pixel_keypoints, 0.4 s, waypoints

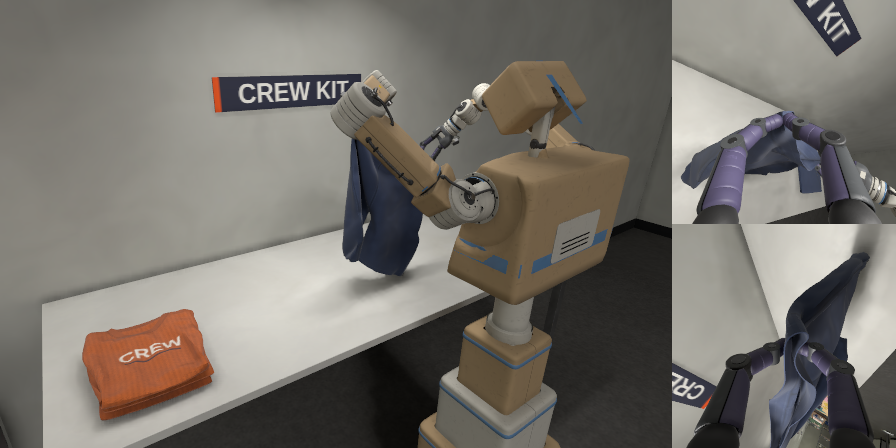R 311 -246 1570, -62 59 51, 26 78 -57, 0, tips 0 0 144, 0 16 145. L 66 -320 1359, -13 5 99, 60 -79 12, 0, tips 0 6 146, 0 -9 145. Base. Camera 1633, 1 -93 -37

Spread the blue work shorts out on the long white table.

R606355493581383502583389503t500522485i500465480 L527337512517349509515357509t500472482i500537476 B500501501
